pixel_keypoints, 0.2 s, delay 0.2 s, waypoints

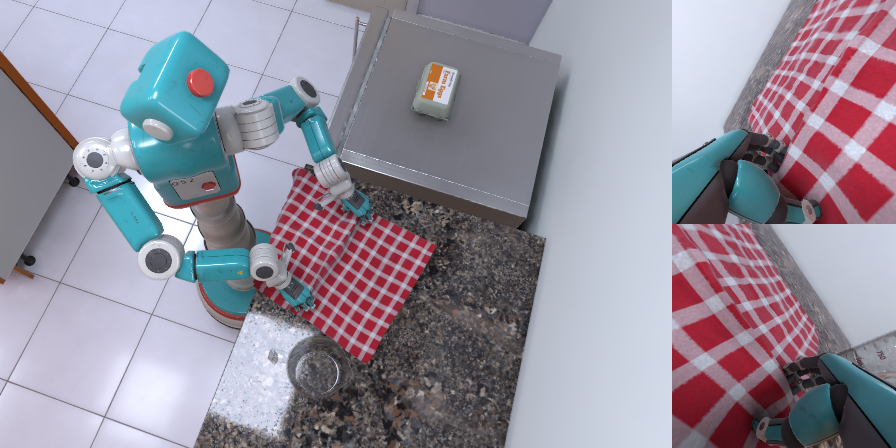R -80 165 1222, -1 36 93, 82 54 -20, 39, tips 9 7 82, 14 55 83, 2 57 82, -8 50 80, -19 38 72. L 48 -16 1295, -1 37 93, -83 -52 20, 42, tips 9 0 82, 13 -52 83, 3 -53 82, -8 -49 80, -18 -50 72. Camera 2122, 3 -36 -93

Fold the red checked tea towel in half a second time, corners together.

R460585504454596502470613505t501507501i500493500m500493501r500492500l501492500 L518456503507479502525495503t500501500i500507500m500507500r500508500l500507500
